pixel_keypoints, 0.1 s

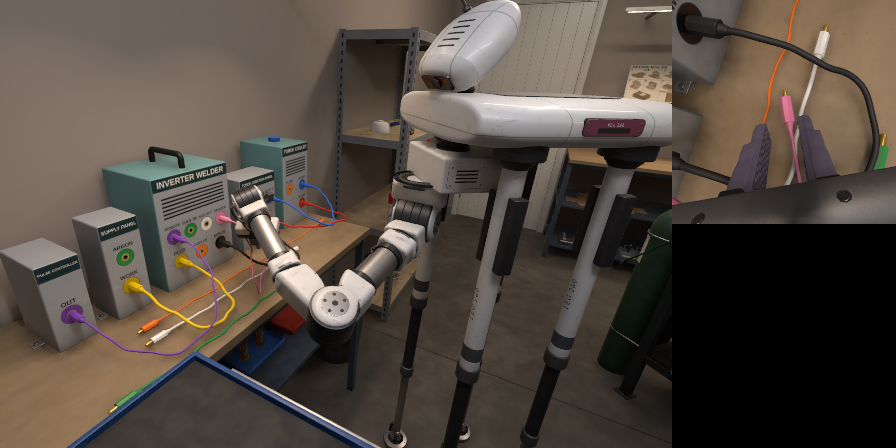R -209 61 1058, 1 53 85, 100 6 -5, 27. Base. Camera 558, 3 -92 -39

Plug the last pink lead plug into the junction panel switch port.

R420500502422532503436533501 B500500500
